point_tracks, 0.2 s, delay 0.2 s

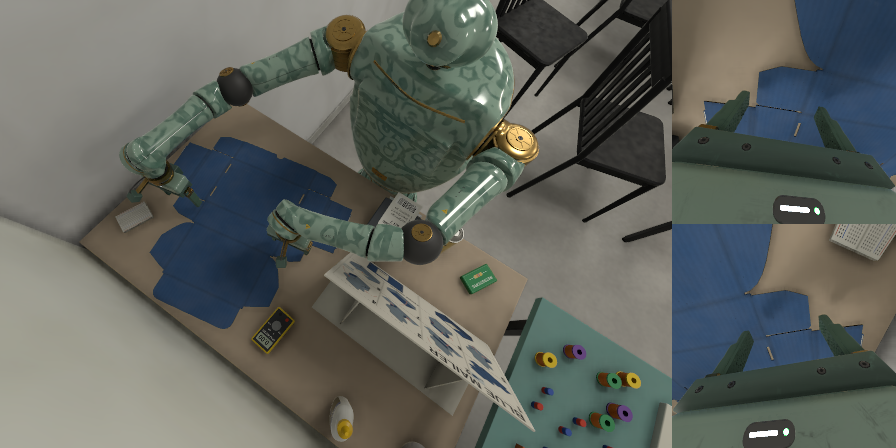R -461 -82 905, -2 38 93, -92 -36 13, 92. L -131 58 877, -11 33 94, -91 -41 3, 91. Base. Camera 897, 7 -35 -93
0: (161.3, 174.7, 0.794)
1: (198.0, 202.2, 0.898)
2: (165.9, 189.1, 0.912)
10: (288.7, 230.4, 0.765)
11: (272.8, 234.9, 0.879)
12: (307.3, 250.8, 0.876)
base: (0.000, 0.000, 0.000)

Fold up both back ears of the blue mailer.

0: (163.9, 177.8, 0.807)
1: (199.0, 204.4, 0.912)
2: (168.2, 191.8, 0.925)
10: (289.6, 232.2, 0.779)
11: (273.4, 236.5, 0.892)
12: (307.5, 251.9, 0.890)
